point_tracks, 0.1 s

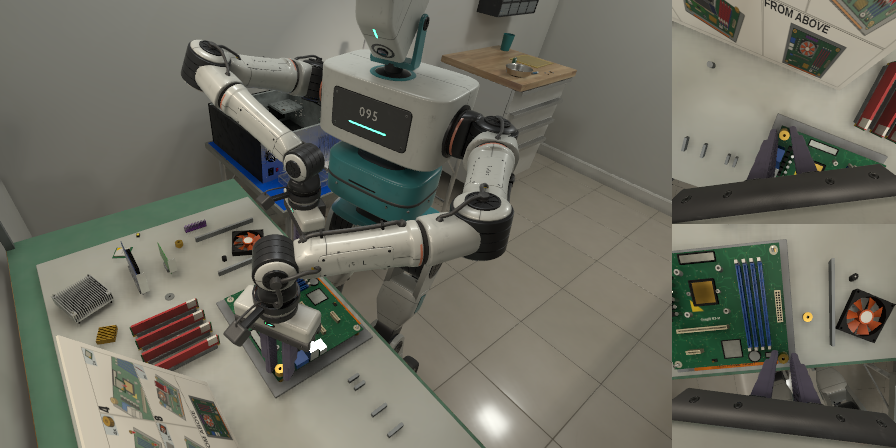R -78 83 914, -7 77 63, -39 -60 70, 23. L -99 255 700, -6 78 62, -92 -29 27, 23. Base. Camera 703, 7 -78 -63
0: (302.2, 218.3, 0.839)
1: (304.4, 265.1, 0.899)
2: (298.4, 252.8, 0.929)
10: (277.1, 324.5, 0.626)
11: (268.7, 361.9, 0.706)
12: (289.9, 371.3, 0.694)
base: (0.000, 0.000, 0.000)

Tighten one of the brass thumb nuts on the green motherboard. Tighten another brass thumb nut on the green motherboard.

0: (302.2, 218.5, 0.839)
1: (308.3, 263.4, 0.905)
2: (294.5, 254.6, 0.924)
10: (277.3, 324.7, 0.625)
11: (267.0, 367.2, 0.698)
12: (291.4, 365.9, 0.703)
